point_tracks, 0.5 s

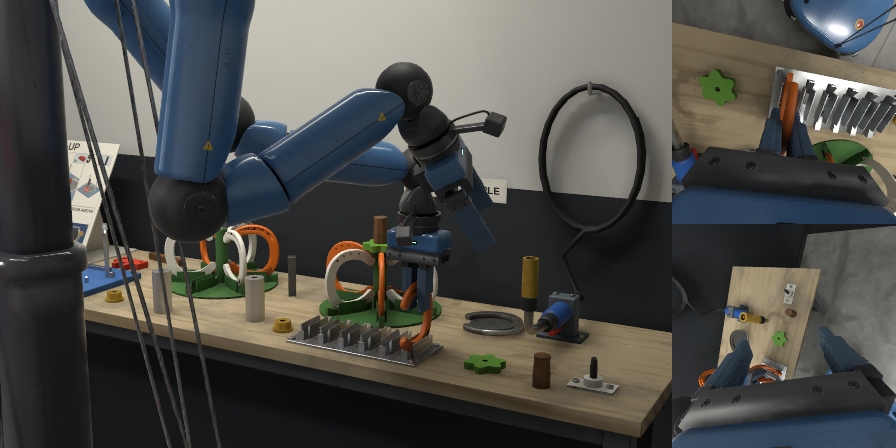R 204 -6 1339, 52 76 40, -11 52 -85, 94. L 134 130 1569, 0 98 21, -86 -11 50, 13. Base. Camera 544, -1 -98 -21
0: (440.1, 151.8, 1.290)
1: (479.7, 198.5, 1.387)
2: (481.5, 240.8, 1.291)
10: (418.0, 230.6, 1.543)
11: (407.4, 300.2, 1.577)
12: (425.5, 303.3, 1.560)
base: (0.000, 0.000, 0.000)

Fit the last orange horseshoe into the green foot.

0: (440.1, 151.8, 1.290)
1: (479.6, 198.5, 1.387)
2: (481.4, 240.8, 1.291)
10: (409.3, 209.1, 1.539)
11: (409.9, 280.4, 1.568)
12: (421.4, 280.7, 1.559)
